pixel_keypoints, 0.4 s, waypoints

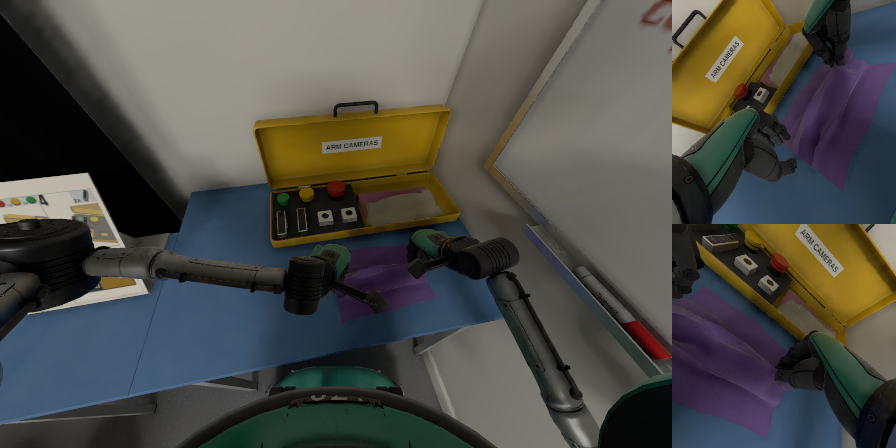R 195 95 560, 0 62 79, -23 -77 60, 0, tips 15 42 126, 20 54 126, 3 51 126, -13 47 122, -28 49 110. L 5 126 519, 0 61 79, -33 75 -57, 30, tips 15 -24 125, 21 -69 125, 4 -69 125, -13 -69 122, -27 -71 110. Base. Head 0 46. Camera 1314, 0 -62 -78

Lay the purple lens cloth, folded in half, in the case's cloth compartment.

R592513496t502524490i499486494m501492496r500500500l500501500 Lt500500500i500500500m500500500r500500500l500500500 B500500500
